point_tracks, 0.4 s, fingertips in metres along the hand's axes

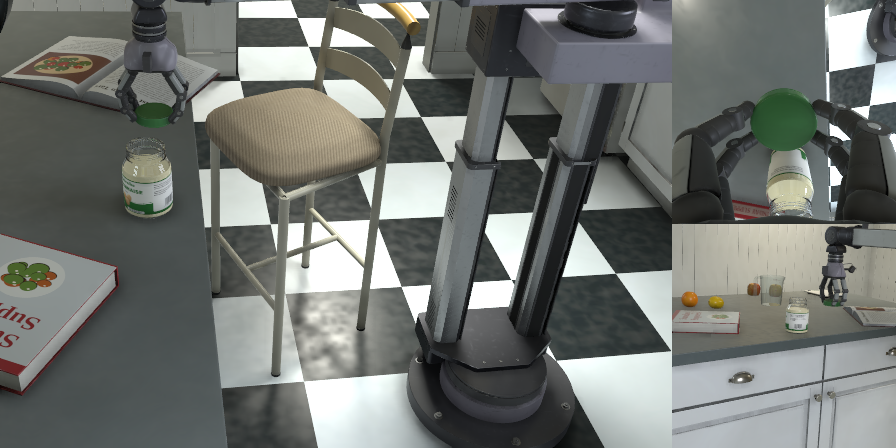R -340 -211 1570, -8 81 58, 100 4 8, 56, tips 19 -36 146, 18 36 146, -18 36 146, -18 -36 146. Camera 868, 8 -81 -57
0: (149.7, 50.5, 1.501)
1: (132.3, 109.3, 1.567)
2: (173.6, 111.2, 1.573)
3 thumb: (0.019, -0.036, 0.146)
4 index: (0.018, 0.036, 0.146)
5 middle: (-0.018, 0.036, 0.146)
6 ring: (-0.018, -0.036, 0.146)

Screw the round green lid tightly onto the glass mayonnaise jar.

0: (148.9, 36.0, 1.485)
1: (135.5, 96.2, 1.552)
2: (169.1, 97.8, 1.557)
3 thumb: (0.018, -0.022, 0.144)
4 index: (0.018, 0.015, 0.142)
5 middle: (-0.018, 0.015, 0.142)
6 ring: (-0.018, -0.016, 0.142)
